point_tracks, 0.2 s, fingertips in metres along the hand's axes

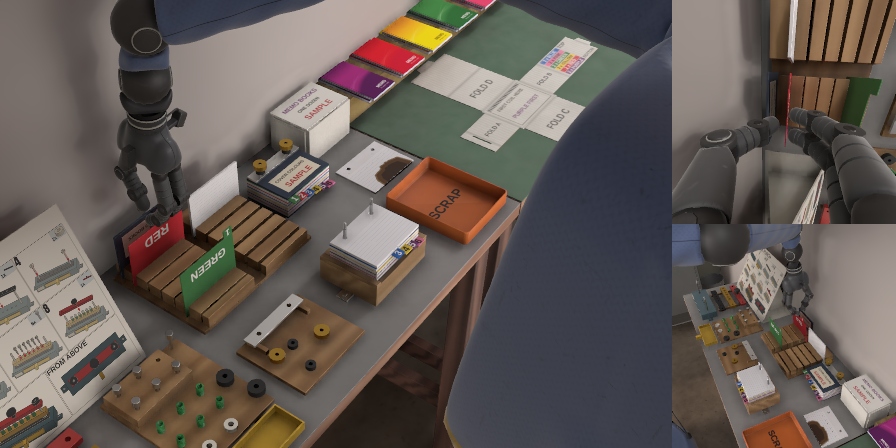R -305 -30 1632, -10 69 71, 80 49 -36, 12, tips 0 -18 177, 15 16 178, -15 16 178. Base. Camera 2028, 0 -74 -67
0: (147.5, 150.4, 1.547)
1: (142.7, 200.3, 1.638)
2: (156.7, 209.5, 1.626)
3 thumb: (0.000, -0.018, 0.177)
4 index: (0.015, 0.016, 0.178)
5 middle: (-0.015, 0.016, 0.178)
base: (0.000, 0.000, 0.000)

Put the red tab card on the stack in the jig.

0: (149.0, 153.5, 1.551)
1: (144.3, 202.7, 1.643)
2: (158.1, 211.9, 1.632)
4 index: (0.015, 0.016, 0.179)
